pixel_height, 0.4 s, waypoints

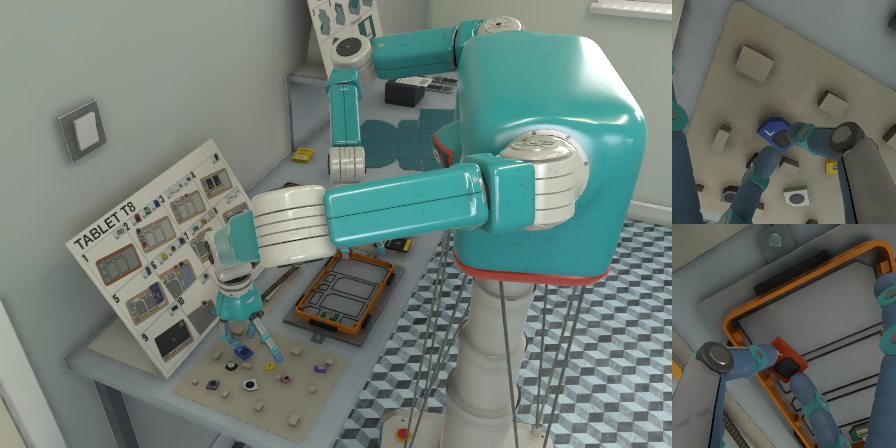R 14 775 1015, 0 100 0, -11 0 -99, 17, tips 0 -16 122, 78 0 121, 0 15 122, -78 0 121. L -182 801 784, 1 100 0, 67 -1 74, 12, tips 0 13 123, 92 0 112, 0 -13 123, -96 0 109. Base. Camera 837, -1 57 82, 100 1 0

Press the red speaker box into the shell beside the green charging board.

R347281062500413501485t500508496i498500502m500488494r502500502 L243336036500500500501t500500500i504500496m500500500r500500500 B500500500
